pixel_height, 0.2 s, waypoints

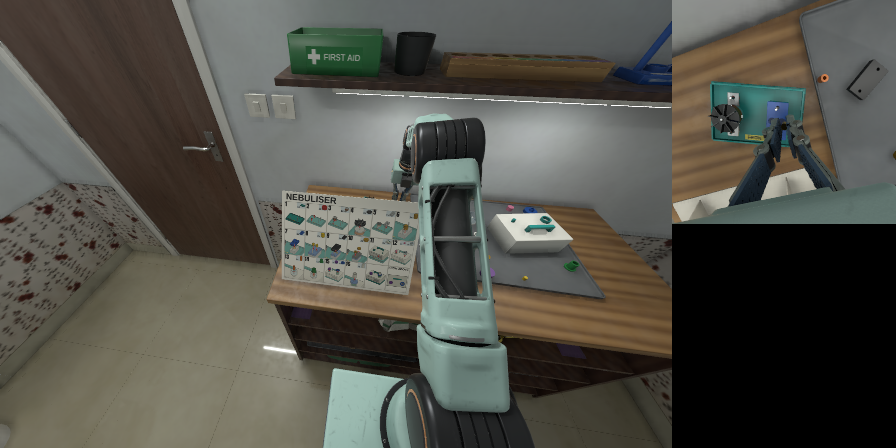R 244 576 676, 3 99 14, 98 0 -19, 10. Base. Camera 682, 0 72 69, 100 0 0

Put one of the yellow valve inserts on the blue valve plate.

R395203096500500501490 B500500500
